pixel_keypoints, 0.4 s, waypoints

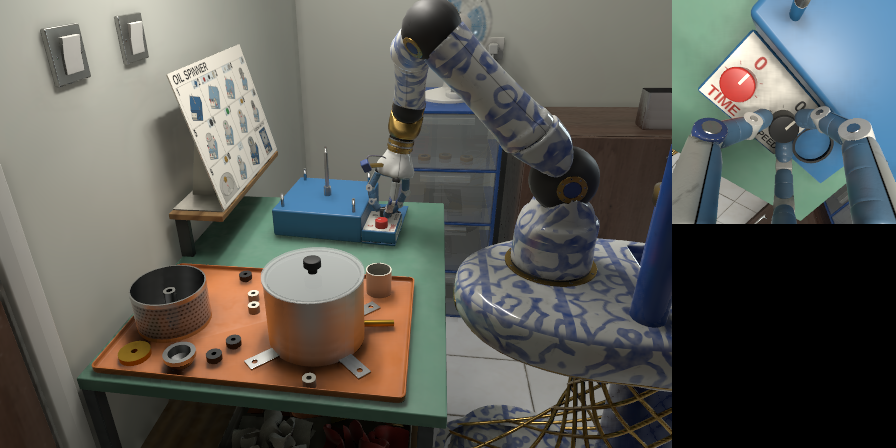R 122 -37 1276, -16 90 41, -5 -43 90, 26, tips 0 -21 146, 18 10 146, -18 10 146. Base. Camera 594, -4 -90 -44

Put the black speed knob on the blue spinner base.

R559406500550481503548471498t500499500i501500500m499500500 B500500500
